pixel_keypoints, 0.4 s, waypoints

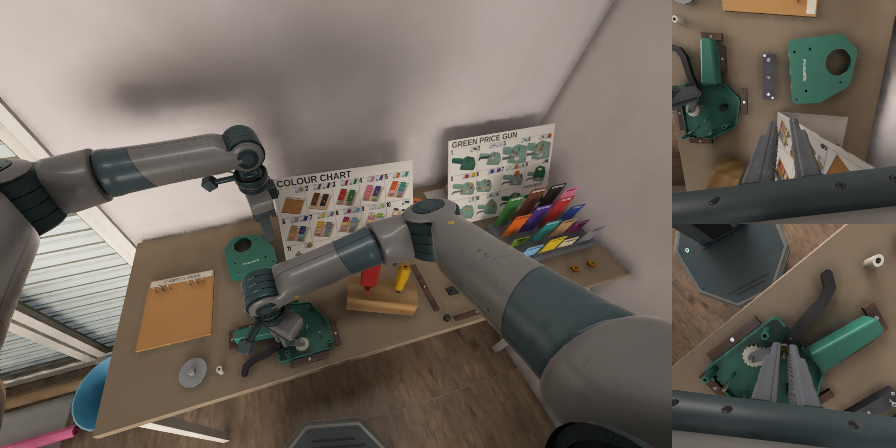R -135 295 712, 0 65 76, -87 -38 33, 11. L -179 24 731, 0 66 76, -44 -68 59, 18. Base. Camera 769, 0 -65 -76

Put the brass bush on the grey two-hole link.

R439642500454676497440663503 L422464500429505500434520500 B500500500
